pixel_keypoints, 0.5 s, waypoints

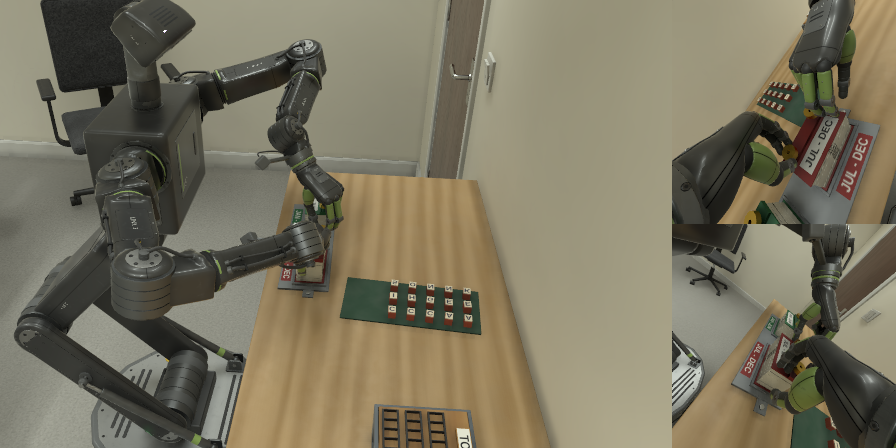R -68 80 1337, -1 65 76, 8 -76 65, 33, tips 15 23 124, 23 71 125, 7 70 125, -10 40 66, -22 39 59. L -31 5 1429, 3 86 51, -80 -29 53, 15, tips 18 -32 124, 24 -65 126, 6 -59 124, -10 -43 56, -22 -42 51. Base. Camera 880, 3 -83 -55

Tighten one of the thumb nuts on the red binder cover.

R465505504465576501468544505t500500500m500504503r500500500l500500500 L482431494473499494496502499t498510500i500493499m500486500r500502505l500501503 B500500500
